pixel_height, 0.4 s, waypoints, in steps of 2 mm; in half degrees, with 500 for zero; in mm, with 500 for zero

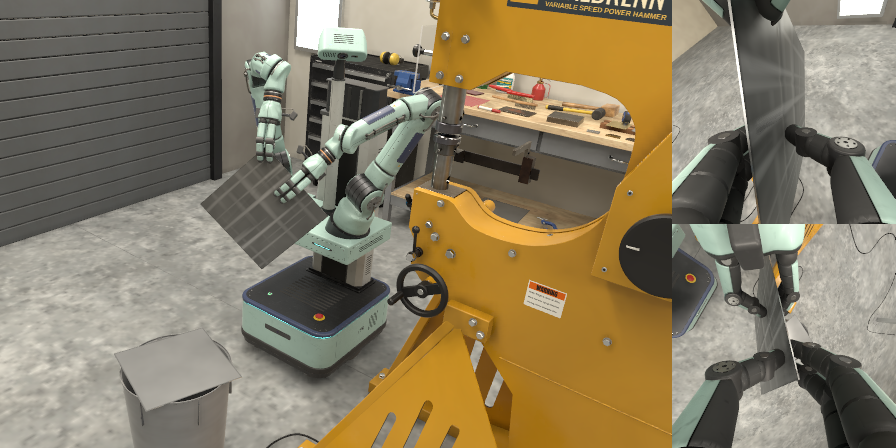R -179 619 1835, -4 91 -42, -9 -42 -90, 0, tips 0 -9 175, 15 9 177, -15 9 177. L -120 739 1817, -71 65 -27, -11 28 95, 0, tips 0 12 176, 15 -8 178, -15 -9 178. Camera 1635, 3 42 91, 100 -8 0

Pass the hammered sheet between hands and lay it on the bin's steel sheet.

R265155509500500500500t500524486i500482491m500483491 L282193449500500500503t500503499i500495499m500496499
